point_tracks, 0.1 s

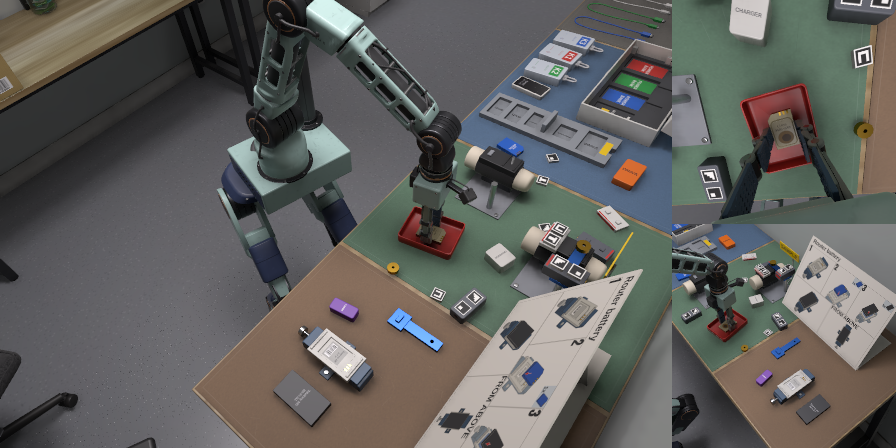R 219 7 1153, 9 62 78, -50 70 -50, 39. Base. Camera 954, -9 -62 -78
0: (433.1, 191.2, 1.060)
1: (435.2, 217.3, 1.168)
2: (424.8, 235.5, 1.138)
base: (0.000, 0.000, 0.000)

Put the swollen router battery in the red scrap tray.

0: (433.1, 191.6, 1.060)
1: (436.7, 214.9, 1.173)
2: (423.1, 238.7, 1.134)
